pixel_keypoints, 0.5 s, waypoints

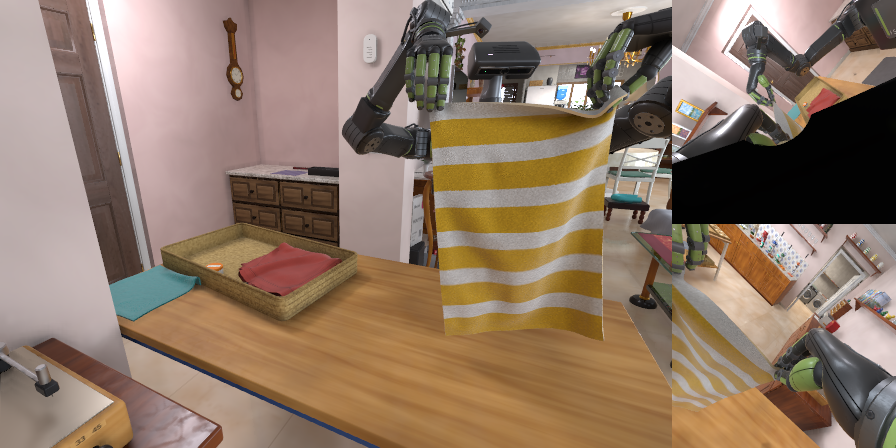R 180 -216 595, -4 100 7, -20 6 -98, 0, tips 15 41 125, 22 51 126, 5 49 125, -12 47 121, -28 49 109. L 397 -184 491, -38 85 36, 70 52 -49, 0, tips 14 -39 126, 21 -50 126, 8 -50 127, -13 -47 122, -27 -49 110. Base. Camera 1295, -1 -95 -31

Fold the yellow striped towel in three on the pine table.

R601216507597321506598316506t503532484i497480491m501491496r500500500l500501500 L821181507771314505756307505t505464483i498520491m497511494r500499500l500500500 B500500500
